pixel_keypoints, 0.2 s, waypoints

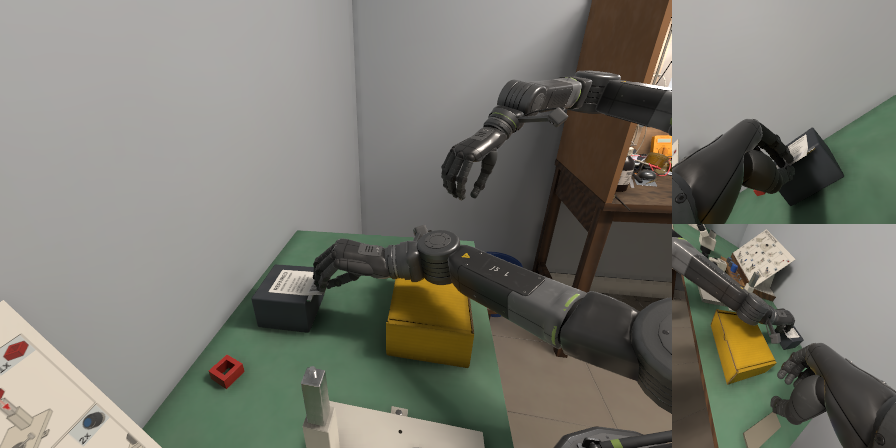R 284 -68 715, -9 92 38, -90 8 -42, 26, tips 15 26 124, 21 68 125, 4 67 126, -13 68 122, -27 70 109. L -19 108 650, -60 64 49, 77 62 12, 2, tips 15 -36 124, 21 -52 125, 4 -54 125, -13 -51 122, -27 -51 109. Base. Camera 471, -7 -89 -44

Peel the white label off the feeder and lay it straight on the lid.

R643367500638451502620452498t500499500i500500501m500500500r500500500l500500500 L527520497492581496485574497t502487496i499508497m500503499r500502499l500499501 B500500500
